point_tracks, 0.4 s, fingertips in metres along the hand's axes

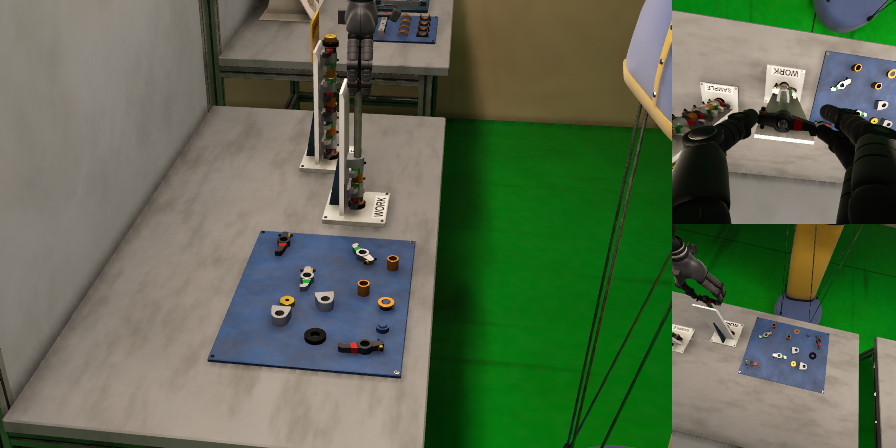R 55 -328 1911, 0 86 51, -6 51 -86, 80, tips 0 -47 181, 15 57 178, -15 56 178. Base. Camera 1022, 0 -86 -51
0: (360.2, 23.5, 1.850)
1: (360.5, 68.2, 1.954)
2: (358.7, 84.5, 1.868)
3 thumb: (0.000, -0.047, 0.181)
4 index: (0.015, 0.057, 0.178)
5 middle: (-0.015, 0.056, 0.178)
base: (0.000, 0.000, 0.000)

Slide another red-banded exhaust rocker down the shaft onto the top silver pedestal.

0: (364.6, 34.7, 1.861)
1: (360.4, 79.2, 1.960)
2: (359.1, 93.7, 1.887)
3 thumb: (0.000, -0.038, 0.180)
5 middle: (-0.015, 0.044, 0.178)
